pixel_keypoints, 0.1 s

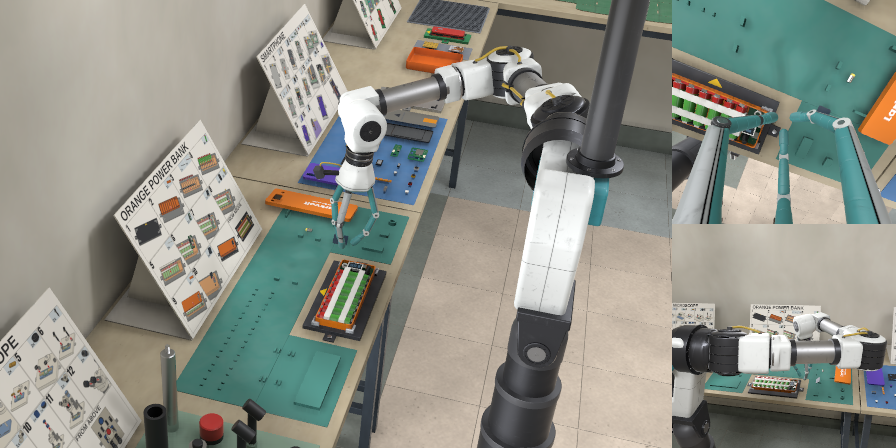R 21 36 2086, -13 84 52, 39 -44 81, 22, tips 0 -17 200, 14 9 200, -15 8 200. Base. Camera 1227, 6 -83 -55

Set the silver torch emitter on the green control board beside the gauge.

R503441514498518513496500516t500500500i500500500m500501500 B500500500
